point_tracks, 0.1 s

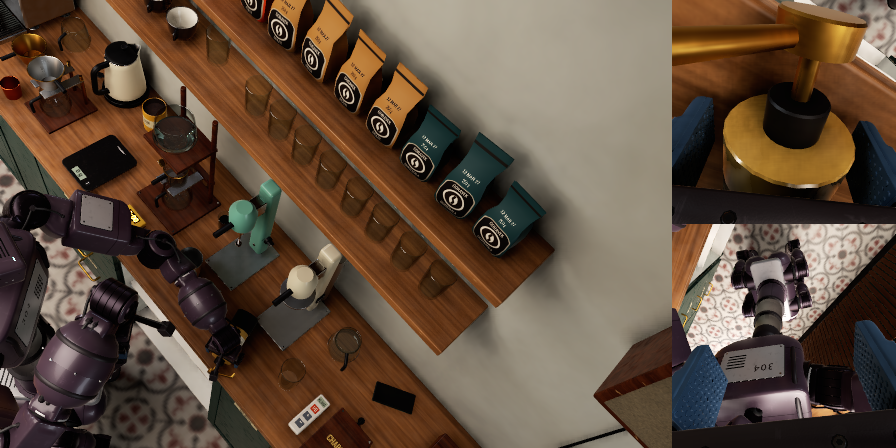R -454 226 1304, -21 47 86, -3 87 -49, 94. L -367 429 2020, -20 45 87, -87 -48 5, 94. Camera 2039, 21 -47 -86
0: (116.1, 309.6, 1.201)
1: (126.7, 304.3, 1.332)
2: (115.8, 355.7, 1.276)
10: (224.8, 343.2, 1.916)
11: (208.5, 344.7, 2.023)
12: (238.4, 361.8, 2.017)

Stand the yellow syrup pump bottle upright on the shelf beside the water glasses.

0: (116.0, 309.6, 1.201)
1: (126.6, 304.2, 1.331)
2: (115.8, 355.6, 1.276)
10: (224.7, 343.4, 1.917)
11: (208.5, 344.9, 2.024)
12: (238.4, 361.9, 2.018)
